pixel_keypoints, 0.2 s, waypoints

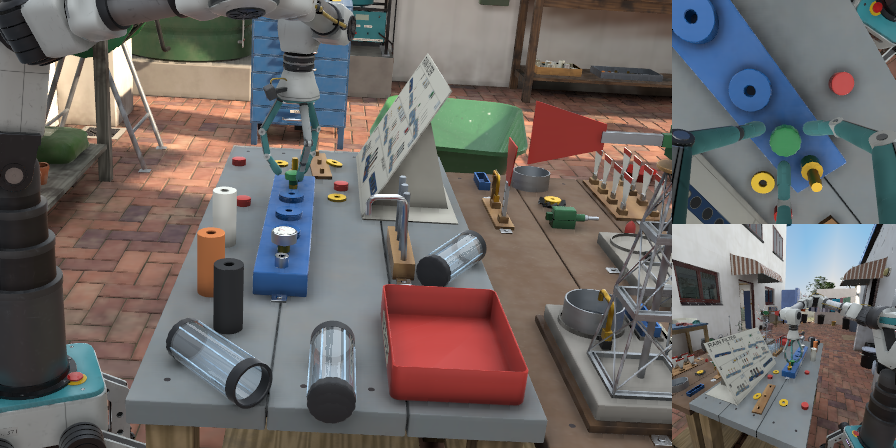R -84 -105 1654, -6 93 36, -40 -35 85, 47, tips 0 -30 199, 26 15 199, -26 15 199. Base. Camera 574, 6 -93 -36

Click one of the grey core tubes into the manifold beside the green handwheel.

R467313486470409486458395487t500500500i500500500m500500500
